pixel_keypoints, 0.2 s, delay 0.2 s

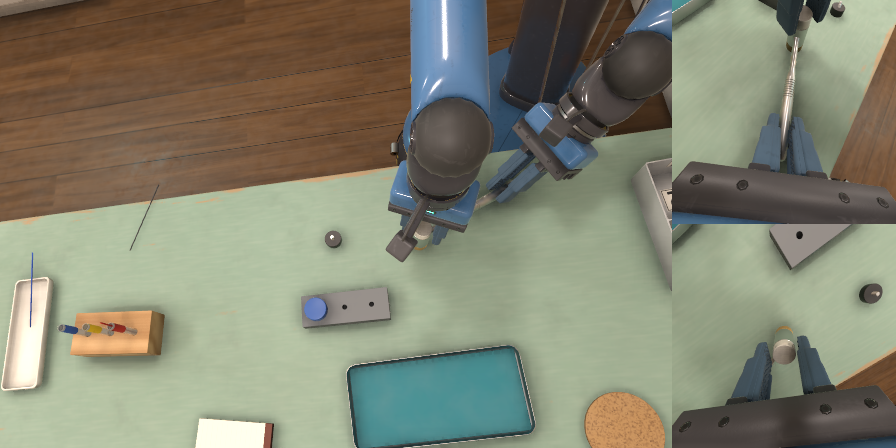R 119 5 689, 4 39 92, -94 -29 17, 32. L 239 -51 728, -51 60 62, -48 -79 37, 14. Camera 1572, -16 -32 -93

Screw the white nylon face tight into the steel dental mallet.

R598443501600510502573497499 L730357500660437497668454504
